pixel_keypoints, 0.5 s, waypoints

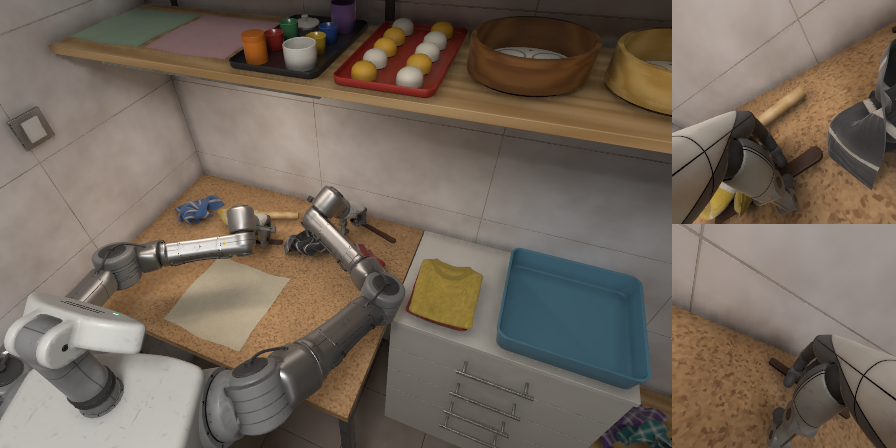R 53 15 1403, 6 72 69, 68 -53 50, 17, tips 16 27 122, 17 74 123, 7 47 80, -11 43 72. L -235 59 1393, 6 72 69, -7 70 -71, 3, tips 18 -38 123, 19 -67 124, 7 -48 70, -11 -46 61. Base. Camera 1806, -5 -72 -69

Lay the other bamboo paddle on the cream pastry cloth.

R540469474536514476543505476t500500500i500500500m500500501r500500500 L411502435418544442419540437t501493498i501507498m500500500r500501501
